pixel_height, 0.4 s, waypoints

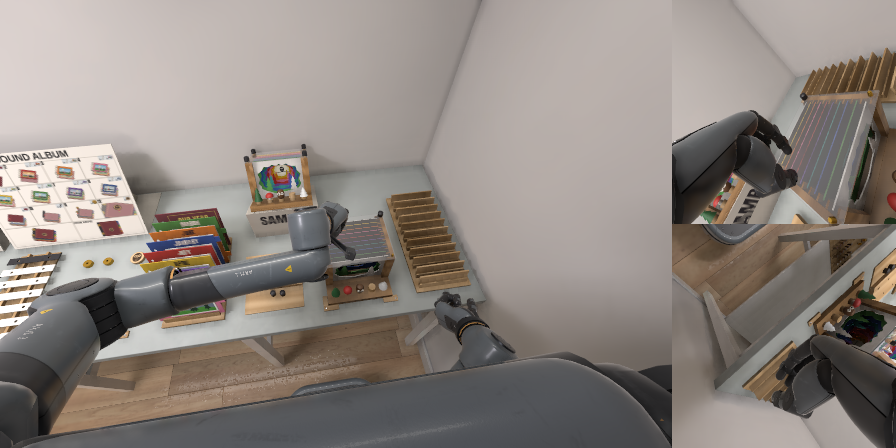R 322 670 225, 64 40 65, -72 62 31, 15, tips 16 31 123, 25 63 124, 6 62 124, -13 40 66. L -6 592 384, -8 99 10, -41 6 -91, 11, tips 17 -27 123, 25 -66 125, 6 -44 75, -13 -40 67. Base. Head -8 55. Camera 776, 0 82 57, 100 0 0

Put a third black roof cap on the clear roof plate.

R462302107500500500500t500500500i500500500m500500500r500500500 L289269110512519514501t500500500i500500500m500500500r500500500 B500500500
